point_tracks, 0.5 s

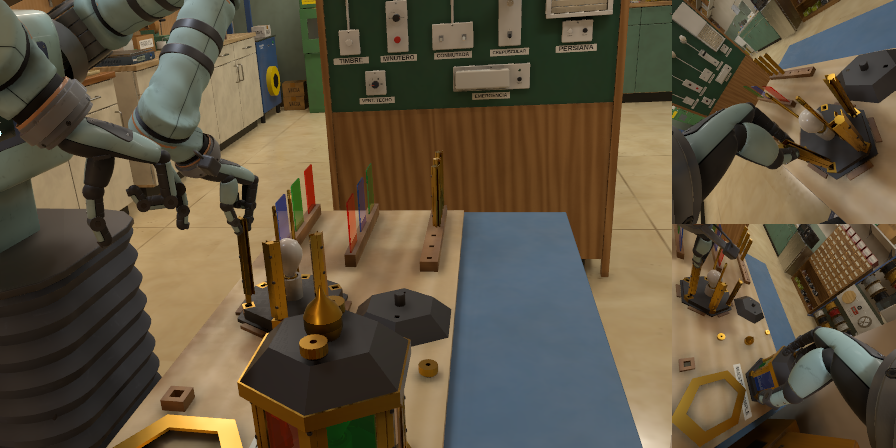R -182 3 609, 8 93 35, 91 -21 35, 40, tips 13 3 104, 13 75 105, 5 37 62. L -137 2 952, 8 93 35, -62 32 -71, 0, tips 13 -29 104, 14 -45 106, 6 -38 52. Base. Camera 491, -8 -93 -35
0: (117.7, 98.8, 0.566)
1: (110.1, 232.7, 0.598)
2: (174.8, 219.1, 0.619)
3: (0.013, 0.003, 0.104)
4: (0.013, 0.075, 0.105)
5: (0.005, 0.037, 0.062)
10: (231.5, 144.9, 0.910)
11: (237.7, 226.2, 0.945)
12: (247.5, 221.9, 0.960)
13: (0.013, -0.029, 0.104)
14: (0.014, -0.045, 0.106)
15: (0.006, -0.038, 0.052)
base: (0.000, 0.000, 0.000)

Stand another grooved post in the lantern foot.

0: (117.5, 98.8, 0.566)
1: (109.7, 232.7, 0.598)
2: (174.7, 219.1, 0.619)
3: (0.013, 0.003, 0.105)
10: (231.8, 149.3, 0.911)
11: (238.0, 230.3, 0.946)
12: (247.8, 225.9, 0.961)
13: (0.015, -0.039, 0.101)
14: (0.016, -0.034, 0.102)
15: (0.006, -0.037, 0.053)
